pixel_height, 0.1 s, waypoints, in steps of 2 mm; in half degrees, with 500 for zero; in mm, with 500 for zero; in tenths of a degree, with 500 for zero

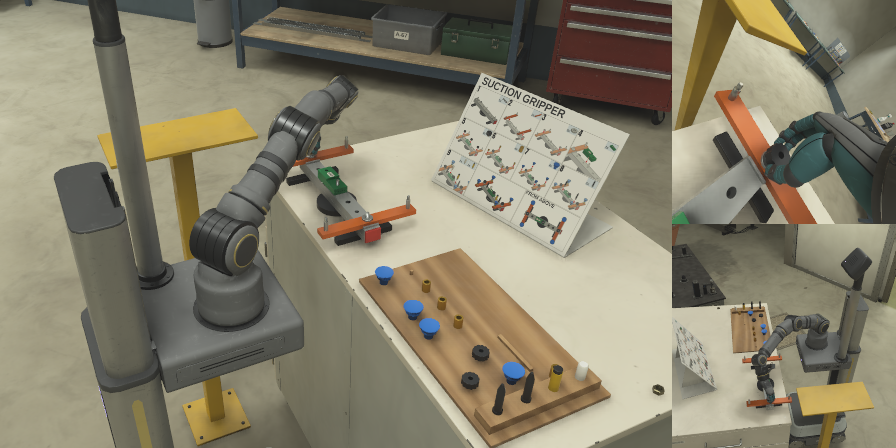R -63 902 1630, 0 100 0, -67 0 74, 24, tips 12 20 104, 21 57 105, 6 57 105. Base. Camera 1885, 0 57 82, 100 -1 0

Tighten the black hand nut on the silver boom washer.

R308148491499605499486t501514497i499492498m500492497 B501500500
